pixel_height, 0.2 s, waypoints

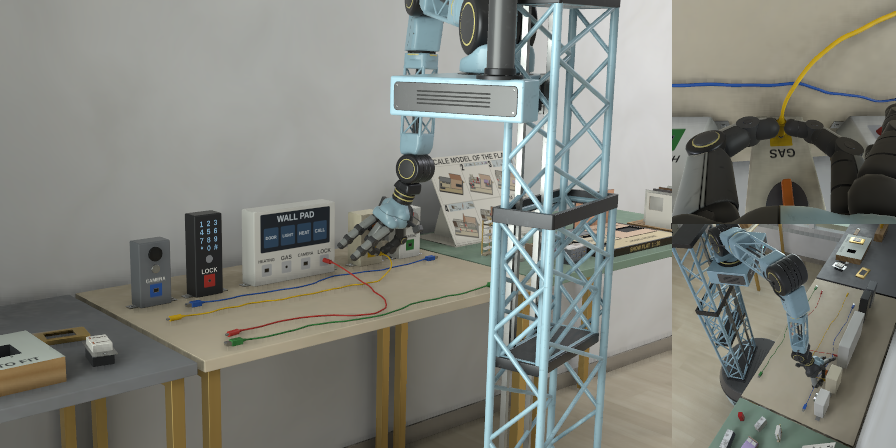R 125 598 2575, -34 92 21, -73 -12 -67, 5, tips 0 -18 158, 30 126 155, 0 10 161, -30 126 155. Base. Camera 638, 0 20 98, 100 -1 0

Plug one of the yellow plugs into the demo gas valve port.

R377252040500499500495t500522486i500500500m500467471r500500501 B500500500
